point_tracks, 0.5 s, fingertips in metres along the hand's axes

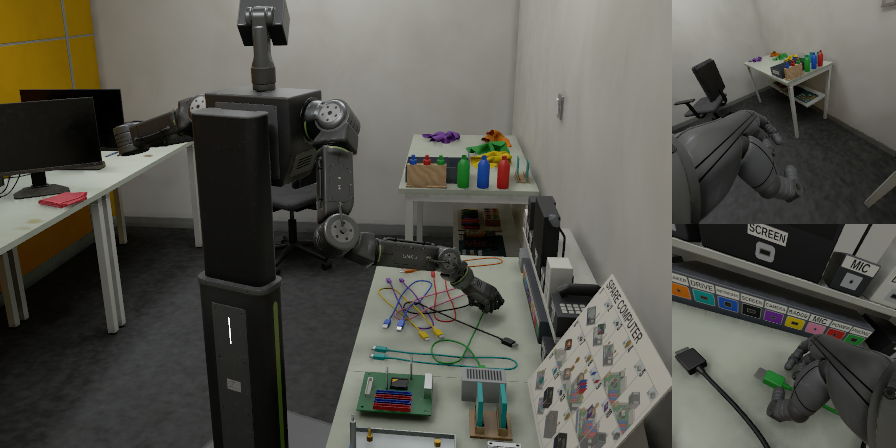R 399 225 1849, 18 75 64, 92 11 -39, 15, tips 14 20 91, 14 59 91, 5 37 62, -9 34 56, -18 33 50. L -266 -203 2388, 47 88 7, -40 29 -87, 20, tips 14 -17 91, 14 -62 91, 5 -36 62, -8 -34 55, -18 -33 50. Base. Camera 812, -2 -95 -31
0: (482.6, 275.7, 1.772)
1: (478.1, 306.2, 1.855)
2: (491.2, 308.2, 1.842)
3 thumb: (0.014, 0.020, 0.091)
4 index: (0.014, 0.059, 0.091)
5 middle: (0.005, 0.037, 0.062)
6 ring: (-0.009, 0.034, 0.056)
7 little: (-0.018, 0.033, 0.050)
10: (241.0, 133.3, 2.379)
11: (254.9, 165.4, 2.371)
12: (260.6, 162.9, 2.405)
13 thumb: (0.014, -0.017, 0.091)
14 index: (0.014, -0.062, 0.091)
15 middle: (0.005, -0.036, 0.062)
16 ring: (-0.008, -0.034, 0.055)
17 little: (-0.018, -0.033, 0.050)
base: (0.000, 0.000, 0.000)

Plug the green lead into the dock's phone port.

0: (482.2, 279.8, 1.777)
1: (477.9, 310.0, 1.860)
2: (490.9, 312.1, 1.847)
3 thumb: (0.014, 0.019, 0.090)
10: (240.9, 133.3, 2.379)
11: (254.8, 165.4, 2.370)
12: (260.6, 162.9, 2.405)
13 thumb: (0.014, -0.016, 0.090)
14 index: (0.013, -0.062, 0.092)
15 middle: (0.005, -0.037, 0.062)
17 little: (-0.017, -0.033, 0.049)
